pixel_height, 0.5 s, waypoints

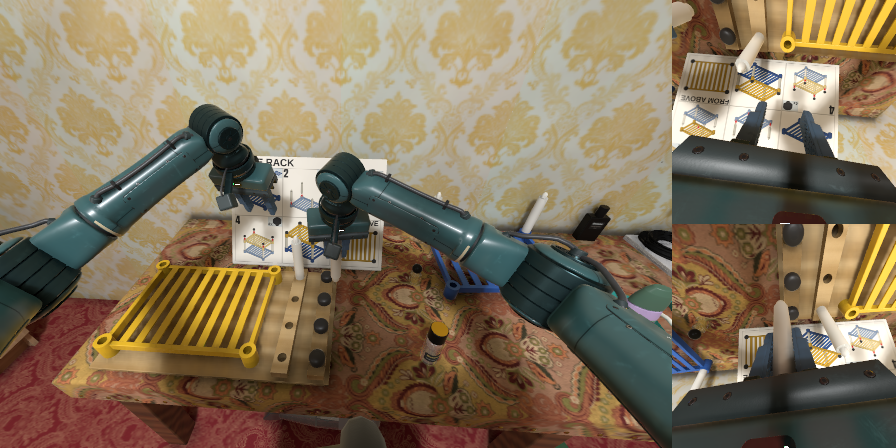R -1 396 427, -4 97 25, -99 -1 -12, 22. L -166 331 500, 9 93 36, -97 0 24, 46. Base. Camera 562, 0 60 80, 100 0 0

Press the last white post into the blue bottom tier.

R403243171500548501479 L292234182500501500500
